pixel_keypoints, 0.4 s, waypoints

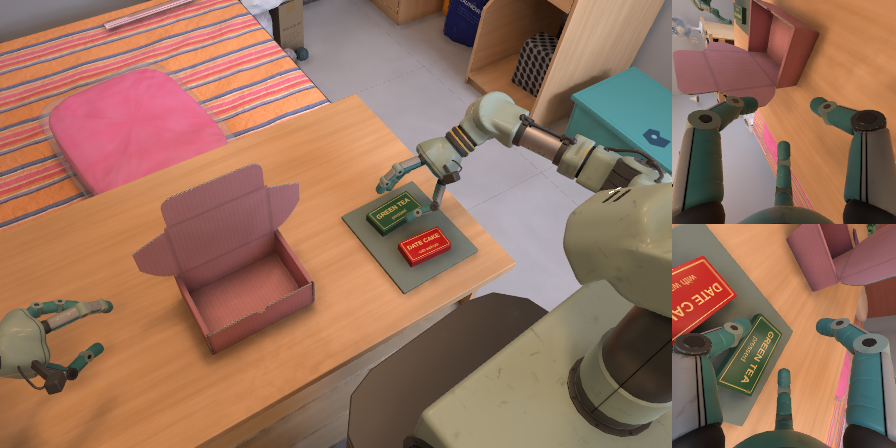R 117 -56 1125, -73 62 28, -62 -78 8, 82, tips 0 -50 147, 42 24 147, -42 25 147. L -371 147 848, 49 -14 86, 14 99 8, 68, tips 0 42 147, 36 -20 147, -37 -21 147. Base. Camera 943, 2 -60 -80

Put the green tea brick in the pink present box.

R600418533569502533540448532t500500500i500501500m500501500 L176683500259688500249600500t500500500i500500500m500500500 B500500500
